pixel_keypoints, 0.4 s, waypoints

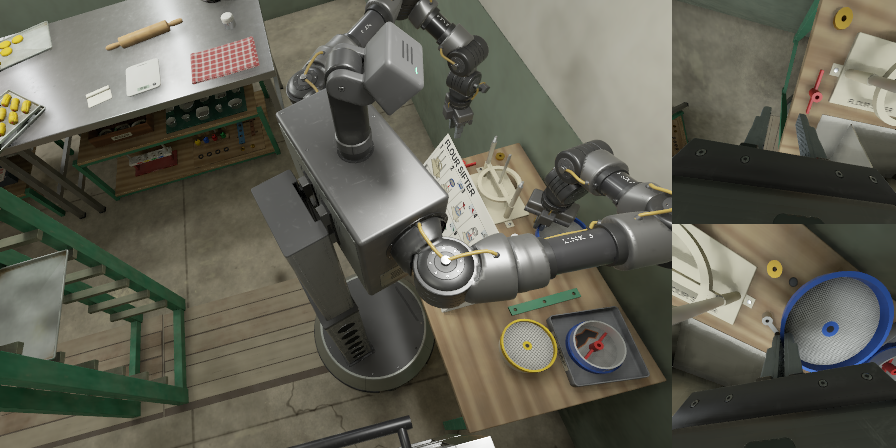R 560 3 1065, 15 46 87, 83 42 -37, 4. L 391 -309 1271, 15 47 87, 22 84 -49, 36. Base. Camera 1154, -15 -47 -87

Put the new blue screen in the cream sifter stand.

R702394439685437442691437448 L622318500 B500500500
